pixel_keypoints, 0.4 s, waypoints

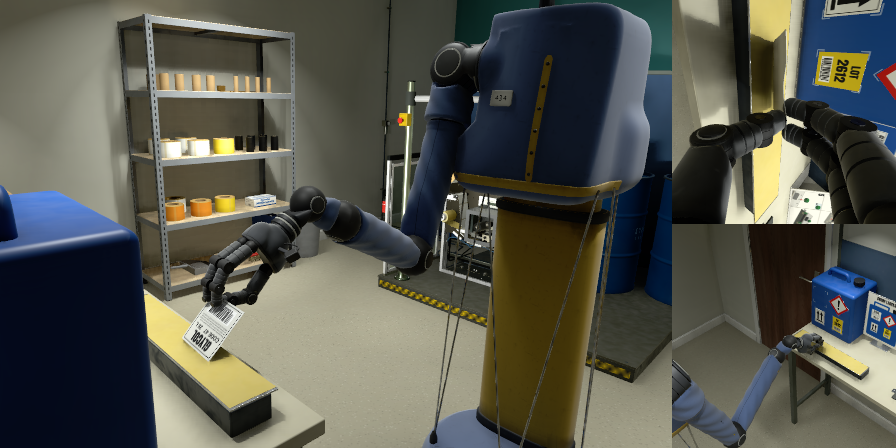R -219 138 909, -61 68 -40, -41 -71 -58, 0, tips 0 -9 175, 15 8 177, -15 9 177. Base. Camera 482, 1 -97 -25

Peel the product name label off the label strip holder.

R437521476387574451384560454t500519489i500486493m500484492
